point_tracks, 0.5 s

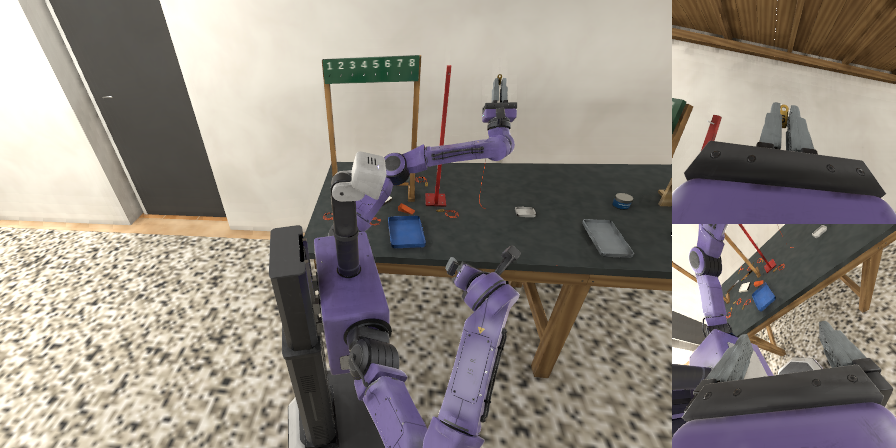R 320 118 890, 18 -9 98, 89 44 -12, 94. L 529 -454 1216, 5 -100 8, 98 4 -18, 13. Base. Camera 981, -8 -80 -59
0: (480.7, 285.3, 0.772)
1: (448.2, 261.7, 0.897)
2: (493.1, 283.9, 0.883)
10: (498.1, 118.6, 1.207)
11: (504.1, 82.3, 1.213)
12: (493.3, 82.6, 1.219)
base: (0.000, 0.000, 0.000)

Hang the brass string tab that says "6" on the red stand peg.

10: (480.1, 113.9, 1.242)
11: (484.0, 78.6, 1.249)
12: (477.6, 78.8, 1.253)
